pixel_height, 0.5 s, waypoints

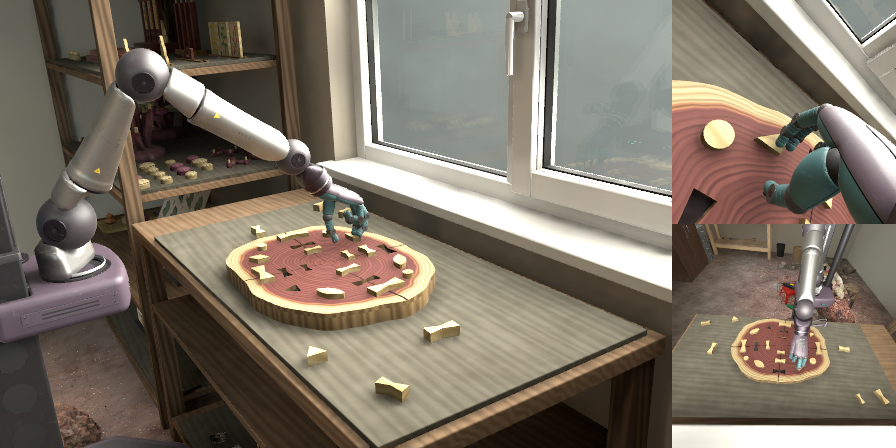R -9 511 1467, 7 100 -4, 87 -4 49, 43, tips 15 17 124, 23 72 124, 7 76 125, -10 40 66, -21 39 59. Base. Camera 582, -2 31 95, 100 6 0

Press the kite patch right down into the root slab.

R343226083497500504539t500485500i501528500m500516500r500500500l500500499 B500500500
